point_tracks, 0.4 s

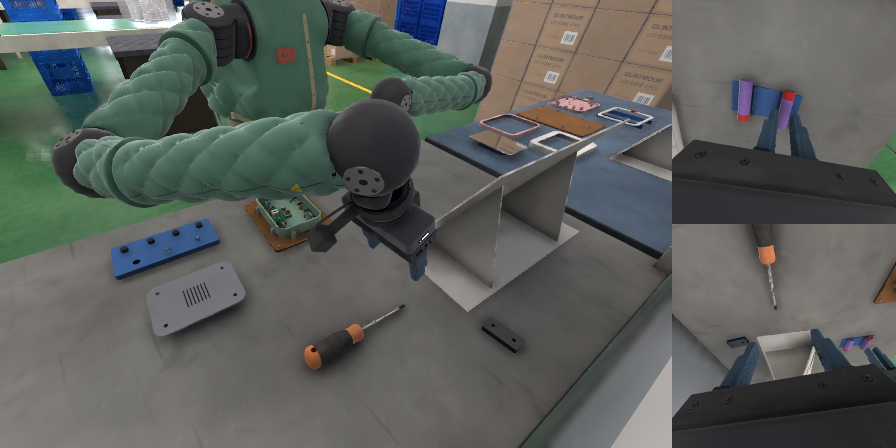R 87 46 451, 26 56 79, -65 -50 57, 73. L 112 -110 794, -3 77 64, -55 -54 63, 17. Camera 473, 3 -77 -64
0: (383.3, 204.9, 0.356)
1: (419.3, 272.6, 0.425)
2: (371.4, 237.4, 0.477)
10: (384.2, 137.0, 0.717)
11: (373.7, 177.6, 0.806)
12: (382.9, 184.1, 0.782)

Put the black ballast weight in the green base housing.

0: (456.9, 253.6, 0.340)
1: (484.8, 313.2, 0.409)
2: (427.3, 273.0, 0.461)
10: (384.1, 136.9, 0.717)
11: (373.6, 177.5, 0.806)
12: (382.8, 184.1, 0.782)
